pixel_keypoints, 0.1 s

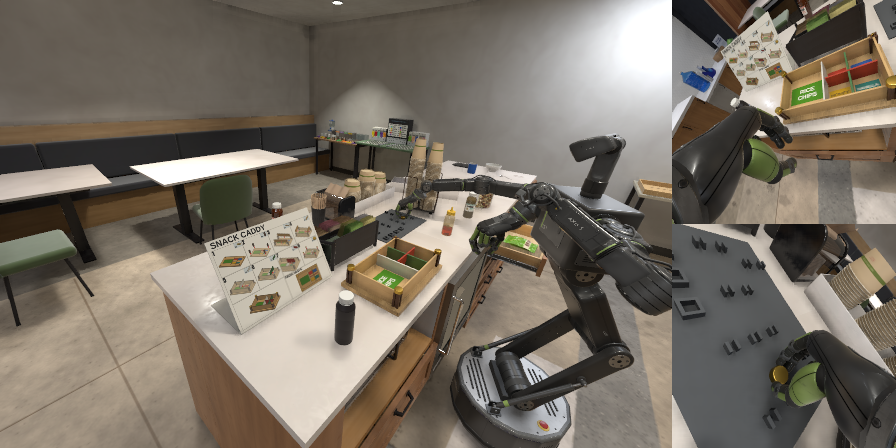R 409 -46 1701, -4 90 42, -98 -11 16, 22, tips 15 29 124, 23 66 125, 5 65 125, -10 40 61, -21 40 55. L 470 83 888, -4 91 42, 98 13 -18, 21, tips 15 -29 124, 24 -64 125, 6 -65 125, -10 -40 66, -21 -40 60. Base. Camera 888, 4 -90 -43

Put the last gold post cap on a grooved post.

R569459500567488501564487499t502521493i498489497m500489496r500500497l500501498 L656486500t500501500i500499500m500500500r500500500l501500499 B500500500
